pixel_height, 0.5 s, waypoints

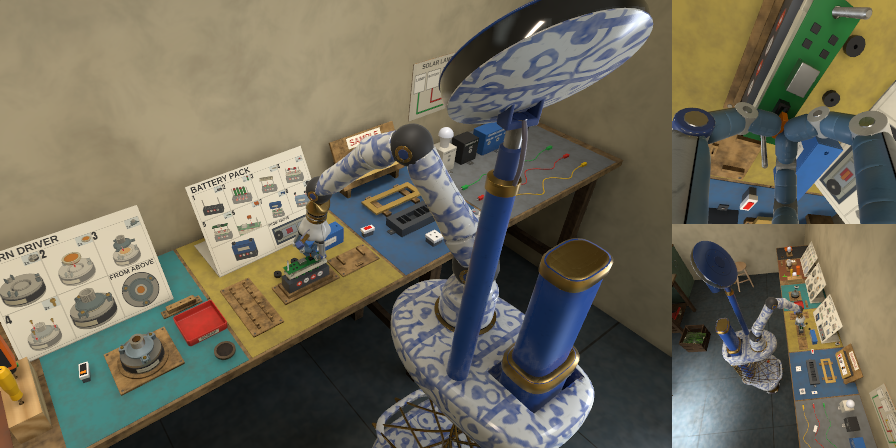R -75 1029 1155, -12 99 9, -54 -14 83, 3, tips 0 -11 132, 6 6 130, -6 6 130. Base. Camera 1138, 0 62 78, 100 0 0

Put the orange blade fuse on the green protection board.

R311254102500501500497t500512492i489491490m511491490 B500500500
